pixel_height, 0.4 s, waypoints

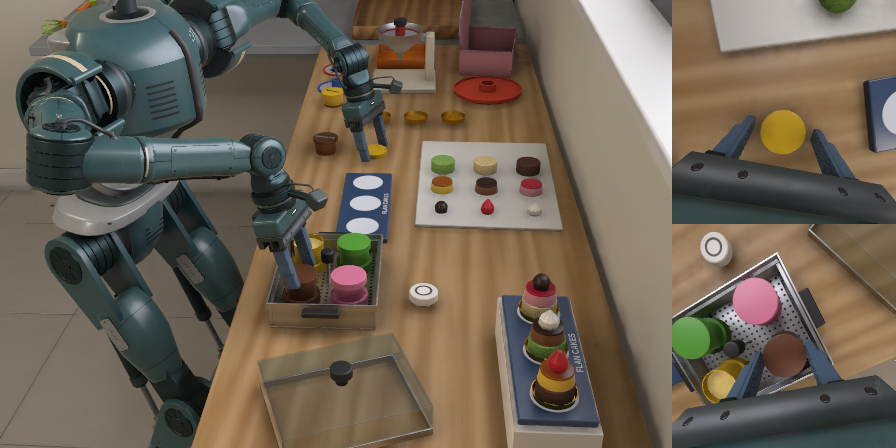R -87 759 1145, 24 97 -9, -35 0 -94, 57. L 55 824 1733, 22 97 -12, -48 0 -88, 78. Base. Camera 838, -2 51 86, 100 4 0

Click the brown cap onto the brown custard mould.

R298277064501500503490 L373148014500500500500 B500500500
